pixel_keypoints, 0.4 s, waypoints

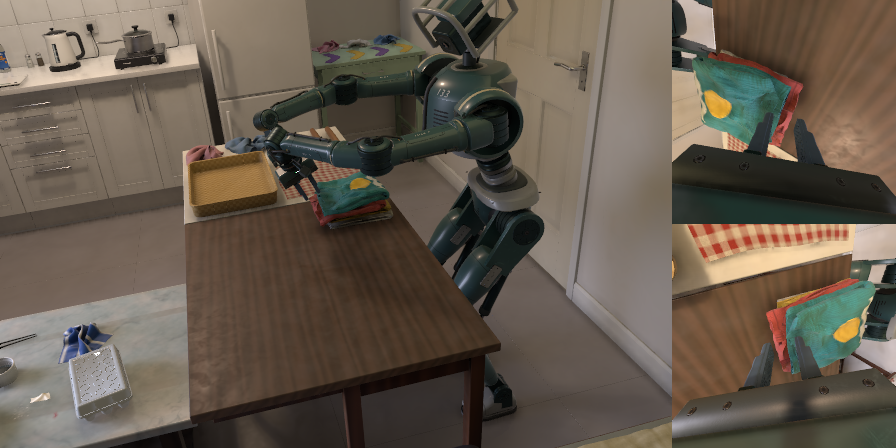R -106 -153 1857, 52 78 36, 83 -55 -2, 31. L -75 -94 1743, 41 63 66, -84 54 1, 30. Base. Camera 1656, -9 -87 -48

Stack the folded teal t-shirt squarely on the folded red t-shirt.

R445364497455420496469409498 L458396487463449486481436488 B500500500
